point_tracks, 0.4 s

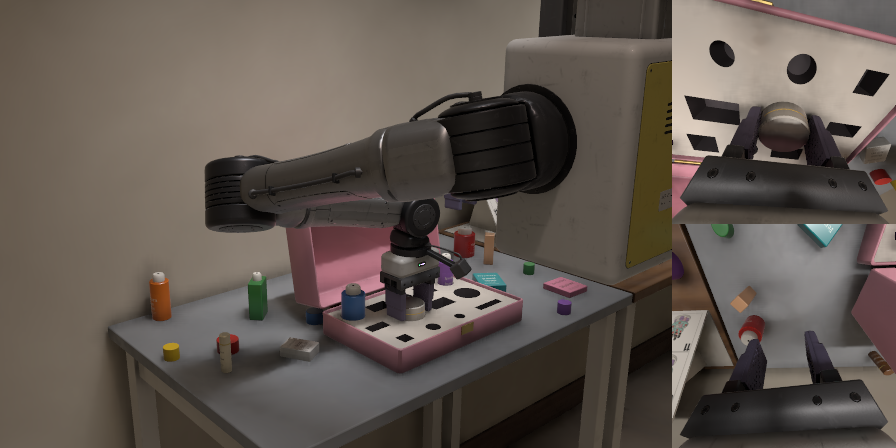R 269 -51 1604, 1 96 30, -66 23 -71, 49. L 129 145 1308, 1 95 30, -77 20 -61, 54. Base. Camera 580, -1 -96 -29
0: (462.1, 144.5, 1.569)
1: (468.6, 196.2, 1.629)
2: (451.2, 202.9, 1.580)
10: (409.8, 240.6, 1.272)
11: (393.3, 311.1, 1.285)
12: (423.2, 300.0, 1.330)
base: (0.000, 0.000, 0.000)

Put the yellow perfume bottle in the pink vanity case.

0: (462.0, 144.6, 1.569)
1: (468.6, 196.3, 1.629)
2: (451.1, 202.9, 1.580)
10: (409.9, 236.8, 1.270)
11: (390.3, 308.5, 1.279)
12: (426.1, 295.3, 1.332)
